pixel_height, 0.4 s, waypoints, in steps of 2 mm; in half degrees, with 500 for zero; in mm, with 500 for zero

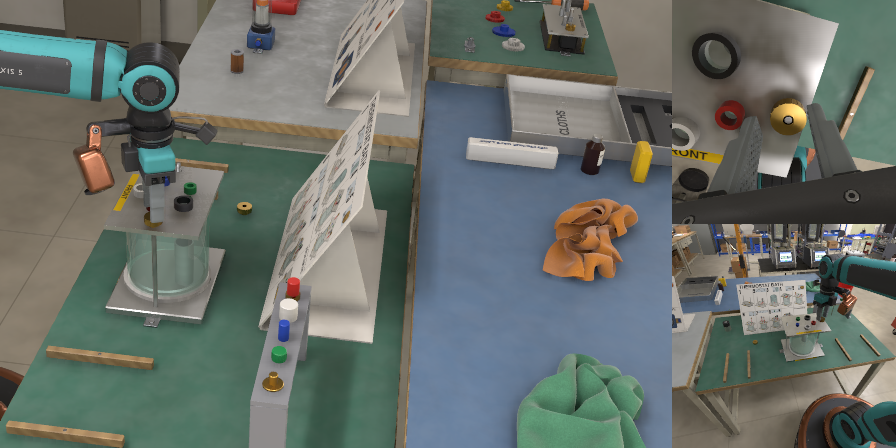R -225 871 1367, 0 100 0, 36 0 -93, 38. Camera 1841, 4 54 84, 100 -7 0

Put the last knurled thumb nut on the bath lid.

R175165503500437501509
